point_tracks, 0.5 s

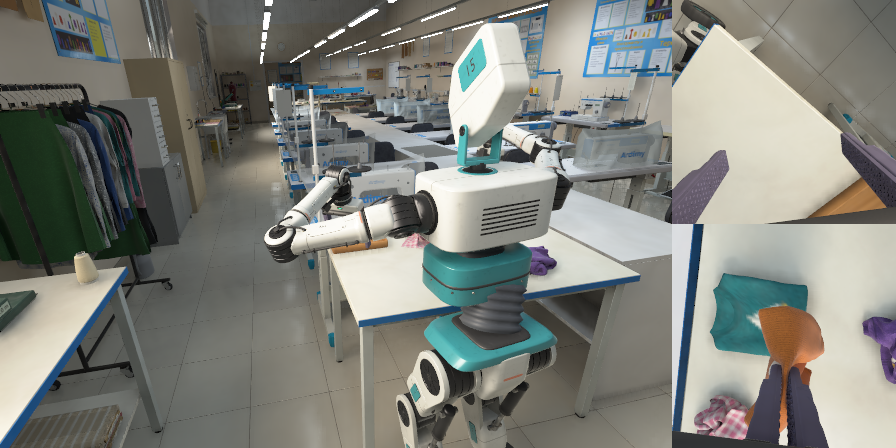R 673 -184 1643, 3 91 42, 24 40 -88, 7. L 49 57 1288, 17 81 57, -87 -14 47, 128. Base. Camera 743, -5 -93 -37
0: (488.4, 155.7, 1.592)
1: (482.8, 181.1, 1.655)
2: (486.4, 182.9, 1.630)
10: (343.6, 211.2, 1.220)
11: (330.8, 236.0, 1.323)
12: (368.2, 242.7, 1.254)
base: (0.000, 0.000, 0.000)

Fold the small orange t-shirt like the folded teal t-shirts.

0: (488.4, 155.7, 1.592)
1: (483.0, 181.1, 1.653)
2: (486.4, 182.8, 1.631)
10: (343.6, 211.2, 1.220)
11: (330.8, 236.0, 1.322)
12: (368.3, 242.7, 1.254)
base: (0.022, 0.000, 0.000)
